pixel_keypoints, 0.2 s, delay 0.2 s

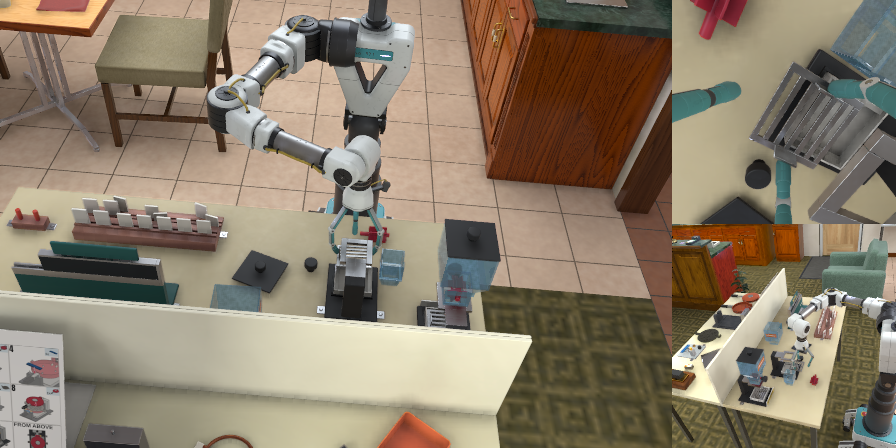R 50 54 1736, -3 75 66, -3 66 -75, 89, tips 0 -50 200, 45 25 200, -45 25 200. Camera 1357, 6 -70 -71

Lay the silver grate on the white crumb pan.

R521504485519537482518574488t500500500i489499499m513498499
